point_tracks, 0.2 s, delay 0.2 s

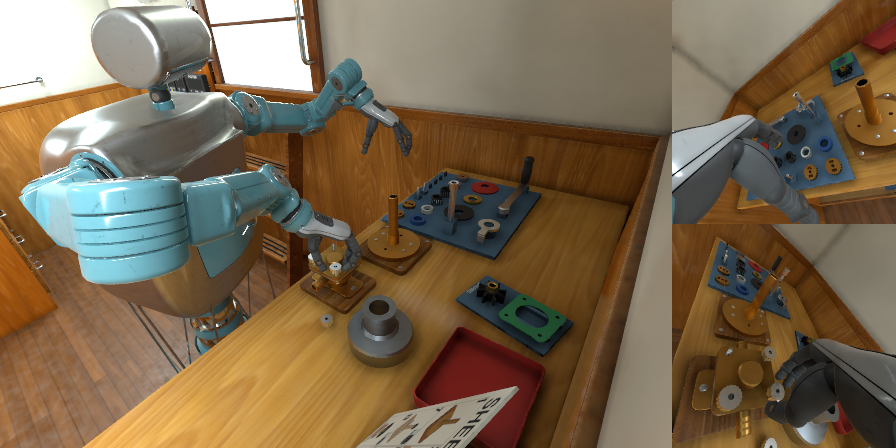R -2 83 714, 8 84 54, 99 -14 7, 32, tips 15 23 124, 23 71 126, 5 69 125. L 137 -204 959, 9 84 54, -95 -9 31, 96, tips 15 12 123, 21 -106 124, 4 -106 125. Base. Camera 1397, -9 -84 -54
0: (328.4, 213.7, 0.649)
1: (321.4, 265.0, 0.712)
2: (346.1, 261.3, 0.715)
3: (0.015, 0.023, 0.124)
4: (0.023, 0.071, 0.126)
5: (0.005, 0.069, 0.125)
10: (383.2, 105.7, 0.895)
11: (363.8, 149.2, 0.977)
12: (405.1, 150.3, 0.941)
13: (0.015, 0.012, 0.123)
14: (0.021, -0.106, 0.124)
15: (0.004, -0.106, 0.125)
base: (0.000, 0.000, 0.000)

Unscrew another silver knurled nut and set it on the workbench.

0: (328.7, 213.6, 0.648)
1: (325.9, 257.9, 0.729)
2: (343.1, 268.3, 0.696)
4: (0.024, 0.070, 0.126)
5: (0.006, 0.070, 0.125)
10: (383.3, 105.8, 0.895)
11: (363.9, 149.2, 0.977)
12: (405.2, 150.4, 0.941)
